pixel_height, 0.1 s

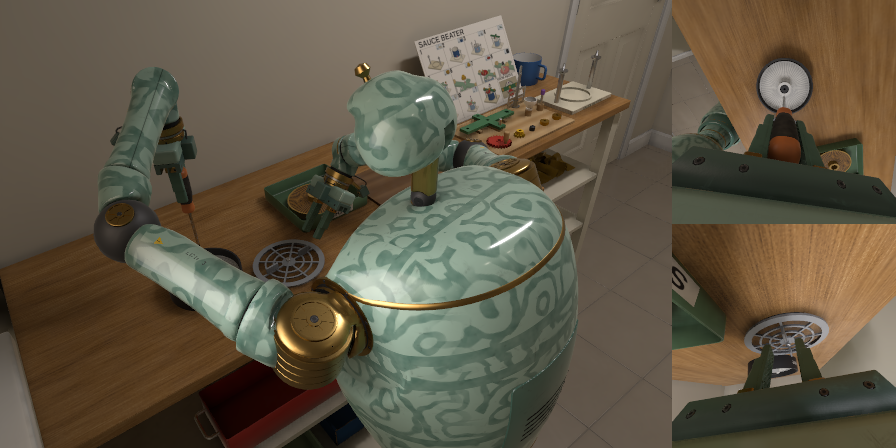R -98 736 975, -49 77 -41, 65 1 -76, 31. L -339 543 868, 1 100 0, -10 0 99, 29. Base. Camera 797, -3 59 80, 100 6 0

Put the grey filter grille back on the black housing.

R308238044500500500498 L182190255500500500471 B500500500
